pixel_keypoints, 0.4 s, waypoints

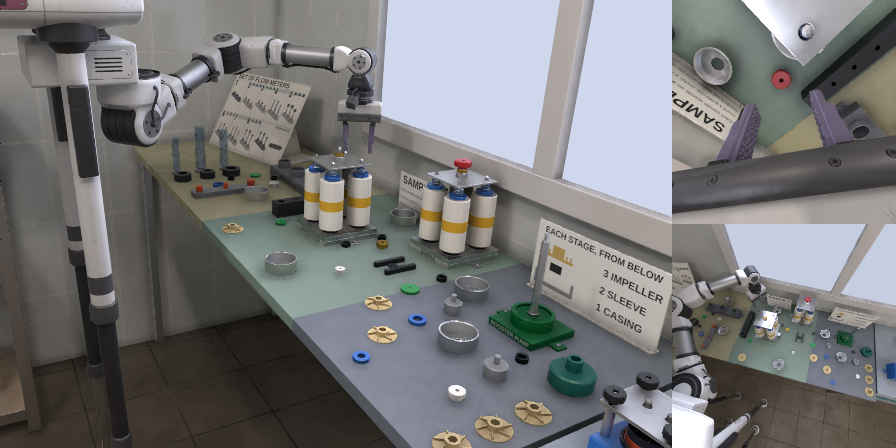R 58 -201 1602, -4 93 36, -100 -5 4, 53. Base. Camera 588, 4 -93 -36

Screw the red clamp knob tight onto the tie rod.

R525393549535455552510456543
